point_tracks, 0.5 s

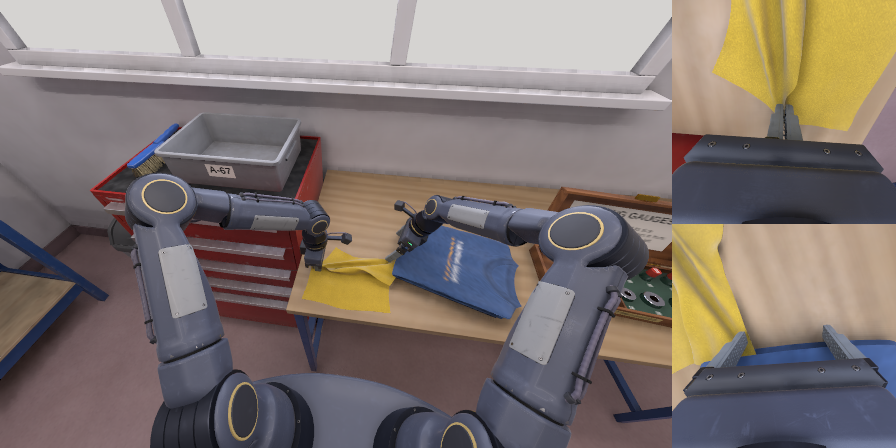R 198 71 825, -37 49 79, 45 -65 61, 110. L -56 135 782, 0 68 74, -13 73 -67, 2. Base. Head 8 47. Camera 1481, 0 -68 -73
0: (416.6, 227.3, 0.730)
1: (388.0, 258.7, 0.785)
2: (399.7, 231.2, 0.864)
10: (314.9, 242.0, 0.694)
11: (316.8, 268.4, 0.775)
12: (318.0, 262.5, 0.789)
base: (0.000, 0.000, 0.000)
head: (0.140, 0.819)

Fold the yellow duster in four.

0: (416.7, 227.4, 0.730)
1: (388.2, 258.8, 0.785)
2: (399.8, 231.2, 0.864)
10: (313.1, 241.8, 0.694)
11: (315.0, 268.0, 0.776)
12: (316.1, 262.6, 0.789)
